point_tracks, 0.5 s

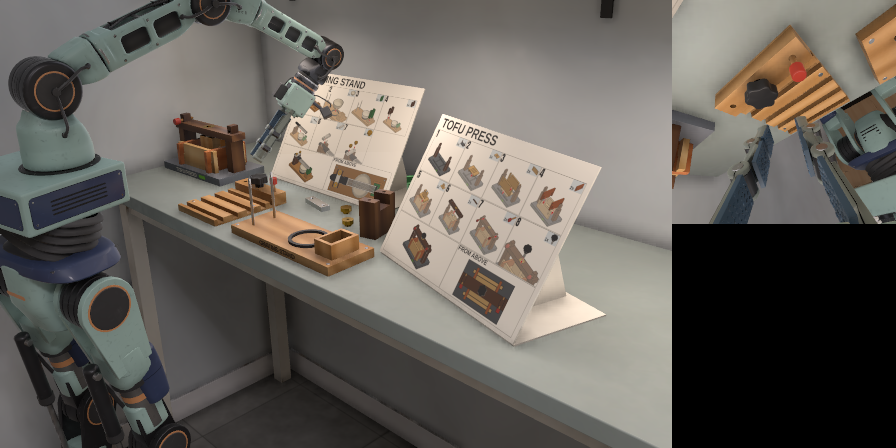R -183 -176 1779, -57 82 13, 25 31 -92, 30. Base. Camera 612, -5 -93 -37
0: (287.0, 108.6, 1.764)
1: (257.7, 147.8, 1.802)
2: (260.9, 152.4, 1.756)
base: (0.000, 0.000, 0.000)

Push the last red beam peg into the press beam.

0: (311.9, 125.5, 1.745)
1: (277.7, 160.7, 1.785)
2: (280.6, 166.5, 1.739)
